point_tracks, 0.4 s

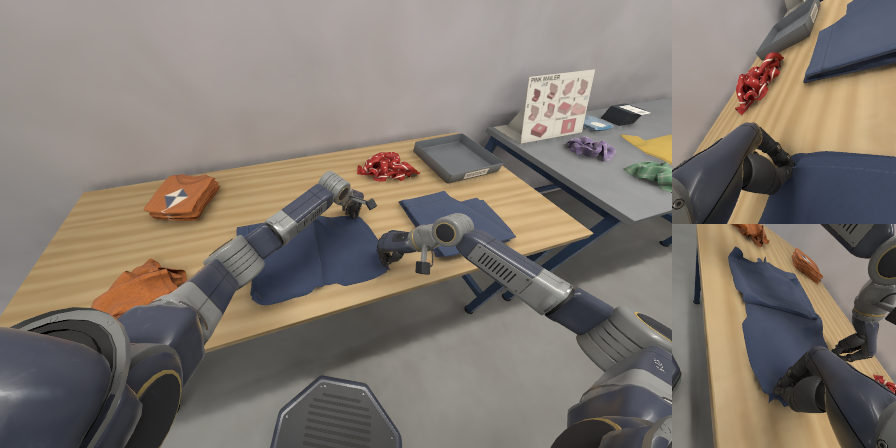R 153 117 679, 1 66 75, -87 -37 33, 0, tips 13 52 121, 21 47 125, 2 47 124, -13 47 122, -28 49 109. L 64 -30 811, 0 66 75, -50 65 -57, 0, tips 14 -42 123, 22 -51 126, 8 -50 125, -13 -47 122, -27 -49 109. Base. Head 9 49. Camera 1430, 0 -66 -75
0: (392.8, 237.5, 0.589)
1: (388.5, 263.1, 0.675)
2: (382.3, 260.3, 0.682)
3: (0.013, 0.052, 0.121)
4: (0.021, 0.047, 0.125)
5: (0.002, 0.047, 0.124)
6: (-0.013, 0.047, 0.122)
7: (-0.028, 0.049, 0.109)
10: (355.0, 189.1, 0.721)
11: (351.5, 216.4, 0.806)
12: (354.1, 212.9, 0.817)
13: (0.014, -0.042, 0.123)
14: (0.022, -0.051, 0.126)
15: (0.008, -0.050, 0.125)
16: (-0.013, -0.047, 0.122)
17: (-0.027, -0.049, 0.109)
base: (0.000, 0.000, 0.000)
head: (0.151, 0.851)

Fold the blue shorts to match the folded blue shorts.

0: (390.2, 232.8, 0.566)
1: (386.1, 259.9, 0.653)
2: (379.5, 256.9, 0.660)
3: (0.021, 0.083, 0.101)
4: (0.019, 0.027, 0.114)
5: (0.005, 0.039, 0.119)
10: (352.2, 183.1, 0.699)
11: (349.0, 211.8, 0.784)
12: (351.6, 208.3, 0.795)
13: (0.020, -0.079, 0.101)
14: (0.019, -0.026, 0.114)
15: (0.005, -0.038, 0.119)
17: (-0.028, -0.048, 0.109)
